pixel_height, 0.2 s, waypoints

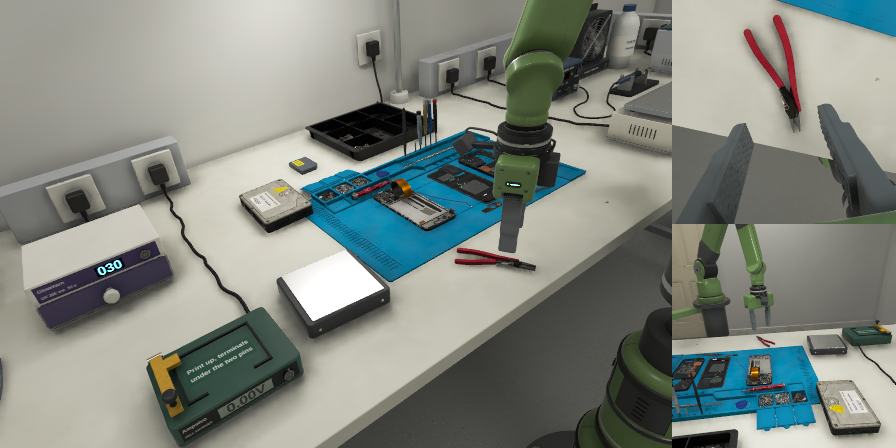R 211 388 527, 0 100 0, 45 0 89, 55. Camera 446, -6 54 84, 99 11 0

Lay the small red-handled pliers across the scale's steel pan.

R514234056500497500500
